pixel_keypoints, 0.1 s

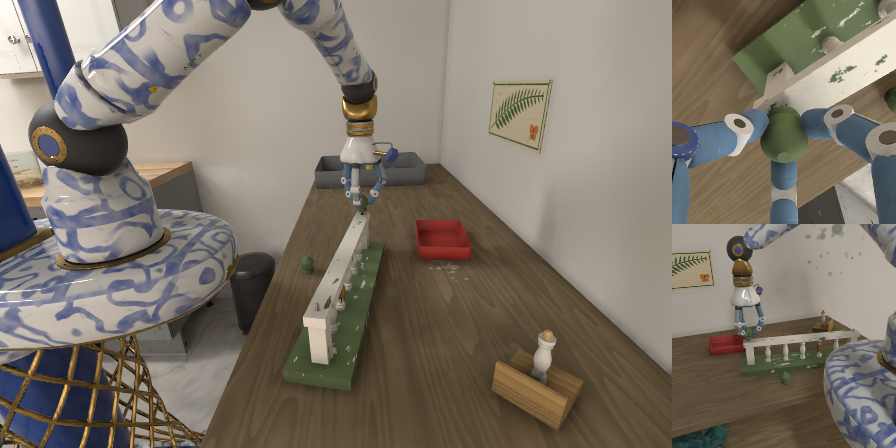R 60 -56 785, 5 93 38, -98 12 -17, 24, tips 0 -20 146, 17 10 146, -18 10 146. Base. Camera 391, -6 -92 -38

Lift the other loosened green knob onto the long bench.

R523382496530459495518461498t500508496i489495495m510493495 B500500500
